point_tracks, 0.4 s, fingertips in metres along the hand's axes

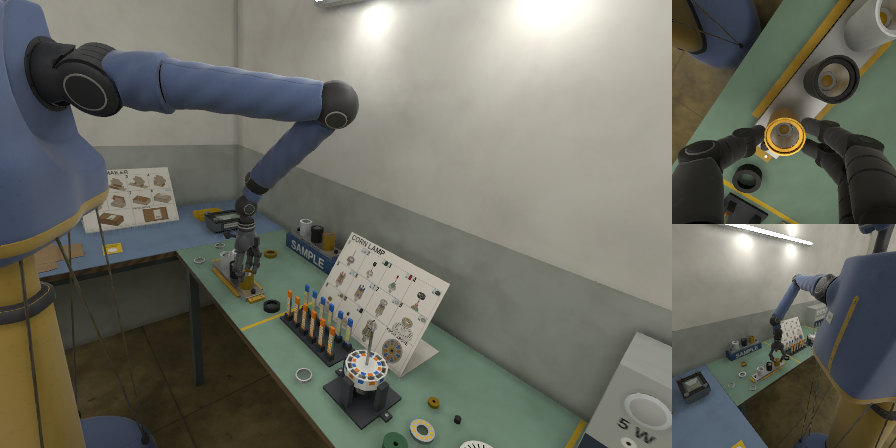R -336 182 1262, -9 93 36, 25 -33 91, 43, tips 0 -34 176, 15 31 178, -15 32 178. Base. Camera 730, 10 -93 -36
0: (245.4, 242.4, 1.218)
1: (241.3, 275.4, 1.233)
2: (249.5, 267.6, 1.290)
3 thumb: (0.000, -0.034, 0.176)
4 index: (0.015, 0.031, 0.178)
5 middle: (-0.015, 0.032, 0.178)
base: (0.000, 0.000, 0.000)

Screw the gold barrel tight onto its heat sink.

0: (245.6, 243.1, 1.218)
1: (240.7, 276.6, 1.228)
2: (250.4, 267.8, 1.294)
3 thumb: (0.000, -0.039, 0.176)
4 index: (0.015, 0.035, 0.178)
5 middle: (-0.015, 0.037, 0.178)
